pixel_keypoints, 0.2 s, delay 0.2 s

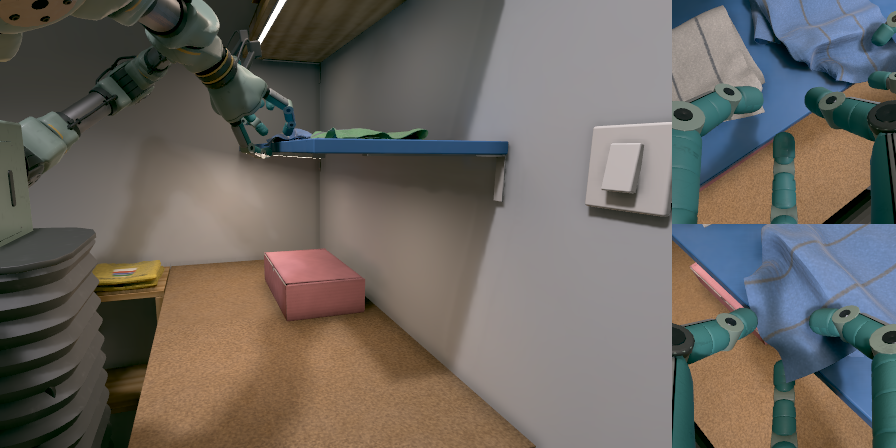R -116 -157 751, 37 45 81, 63 52 -57, 43, tips 0 -30 147, 25 15 146, -26 15 146. L -159 -241 874, 73 68 -10, 7 -22 -97, 36, tips 0 26 146, 22 -13 147, -23 -13 147. Base. Camera 385, 1 -99 -17

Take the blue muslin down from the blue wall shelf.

R393292492425356487438372500t500507499i493496498m508495498 L383271500t500500500i500500500m500500500 B500500500
